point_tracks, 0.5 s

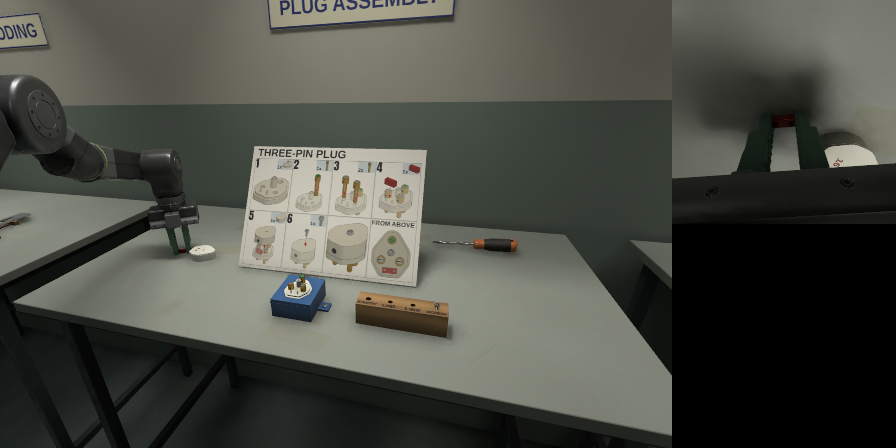R -406 66 912, 3 92 39, 95 -15 27, 19. Base. Camera 417, -3 -92 -39
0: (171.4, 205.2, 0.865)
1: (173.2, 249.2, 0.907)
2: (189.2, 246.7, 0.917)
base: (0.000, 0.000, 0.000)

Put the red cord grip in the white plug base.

0: (169.6, 190.9, 0.845)
1: (175.6, 235.9, 0.889)
2: (183.9, 234.8, 0.894)
